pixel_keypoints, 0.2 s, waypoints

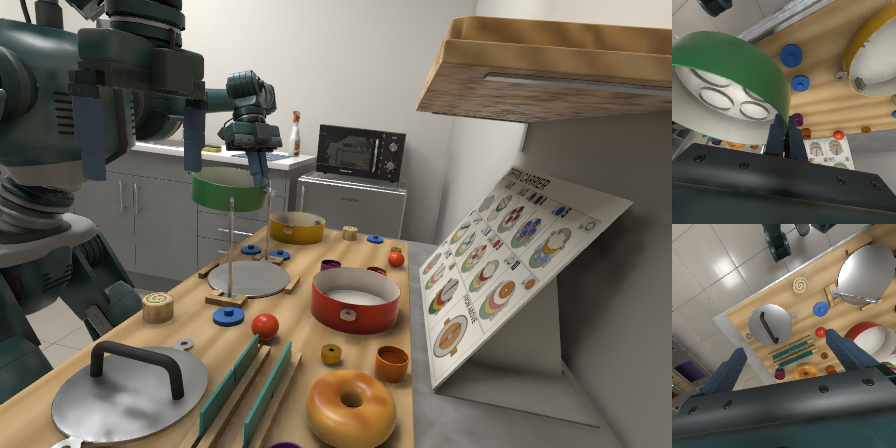R -201 -65 400, -11 96 26, 42 -19 89, 110. L -157 -88 780, 19 98 -6, 73 -9 68, 4. Base. Camera 1127, 11 -96 -26

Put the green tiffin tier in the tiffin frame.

R311229499 L416356507429436502422436507 B500500500
